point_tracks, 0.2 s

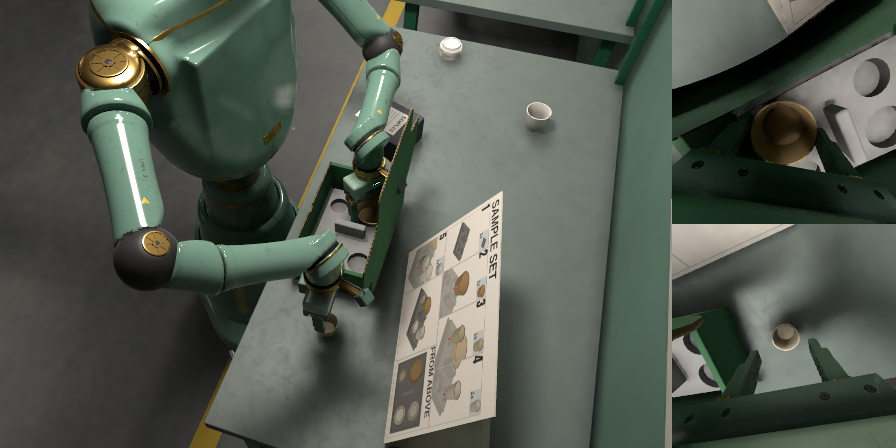R -20 168 1178, 2 56 83, -29 80 -53, 66. L 84 -29 1368, 10 67 73, -85 44 -28, 85. Base. Camera 1155, -2 -56 -83
0: (322.6, 279.5, 1.078)
1: (331.2, 290.0, 1.200)
2: (318.2, 328.4, 1.155)
10: (368.7, 171.7, 1.280)
11: (352.4, 220.4, 1.353)
12: (391.1, 200.4, 1.383)
base: (0.000, 0.000, 0.000)

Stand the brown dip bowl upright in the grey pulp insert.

0: (322.8, 282.3, 1.084)
1: (331.4, 292.5, 1.207)
2: (318.5, 330.8, 1.161)
10: (368.6, 168.2, 1.272)
11: (352.1, 217.4, 1.345)
12: (391.0, 197.4, 1.375)
